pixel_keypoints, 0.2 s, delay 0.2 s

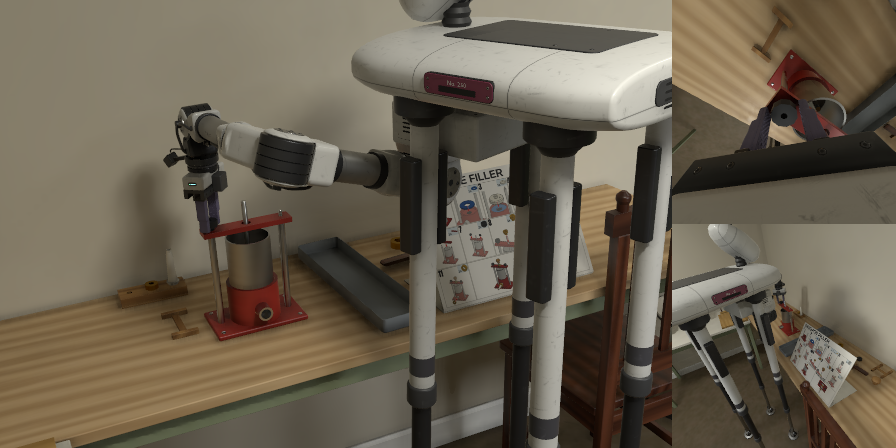R -270 -3 1734, 6 93 38, 27 -38 89, 40. Base. Camera 894, -5 -92 -38

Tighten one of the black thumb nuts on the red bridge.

R367417500370501505378492495
